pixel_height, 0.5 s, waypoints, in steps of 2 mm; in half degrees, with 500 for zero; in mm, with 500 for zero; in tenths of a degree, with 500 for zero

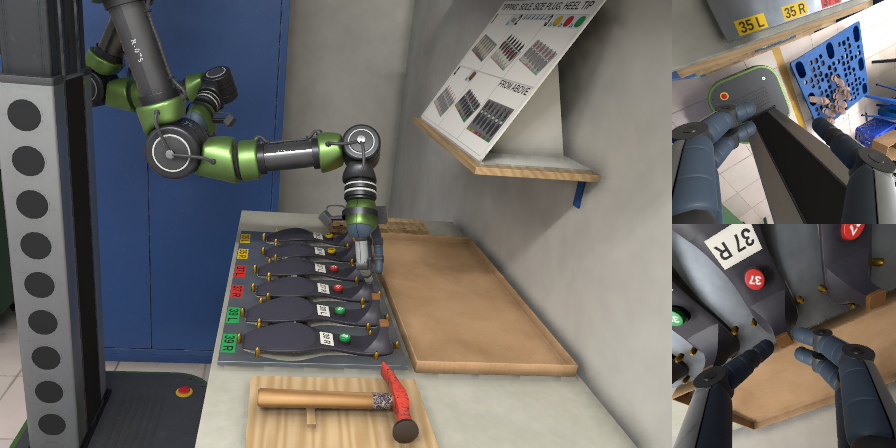R 107 453 1026, 25 97 7, 23 -13 96, 20, tips 0 -19 146, 12 19 147, -12 18 147. L -295 359 1329, 1 91 -42, -35 -39 -85, 58, tips 0 39 146, 12 -37 147, -12 -37 147. Base. Camera 1321, 3 33 94, 100 -9 0

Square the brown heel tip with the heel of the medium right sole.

R370270434500500500484t500509500i500495500m500490500 L196167481500500500499t500500500i500499500m500500500 B500500500
